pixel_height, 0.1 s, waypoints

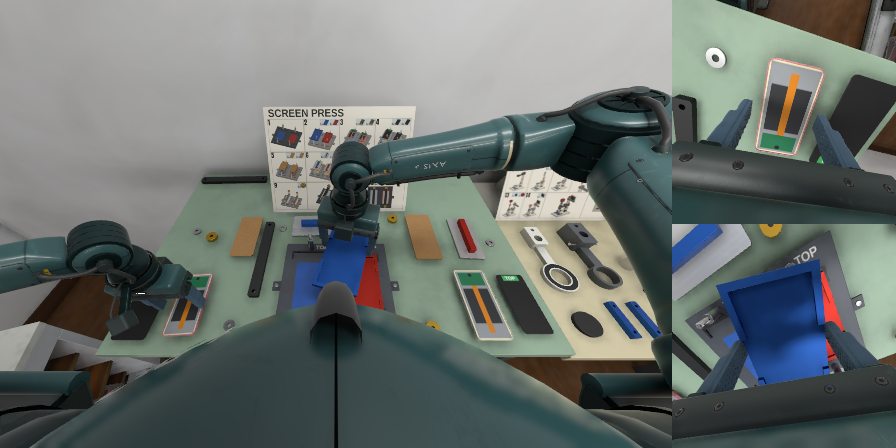R 25 416 287, 1 100 0, 96 -1 -26, 92. L -333 474 178, 0 100 0, -100 0 -5, 73. Base. Head 0 50. Camera 529, 0 77 64, 100 0 0

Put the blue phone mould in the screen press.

R323250115500483501496 L177302055500500500500 B500500500 E495497
